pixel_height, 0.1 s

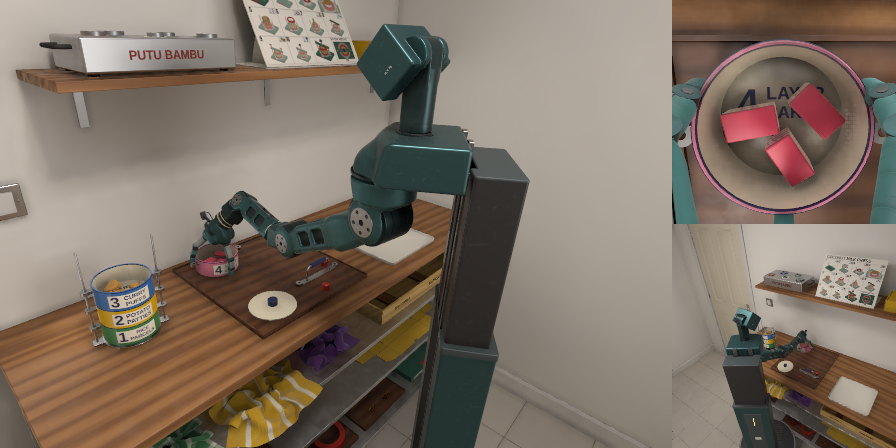R -375 710 1234, -19 95 24, 94 11 31, 137, tips 0 -77 153, 67 38 153, -67 39 153. Base. Camera 760, 2 42 91, 100 -4 0

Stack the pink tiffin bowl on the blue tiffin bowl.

R216249077501500501484t500537502i453473499m549470497 B500500500
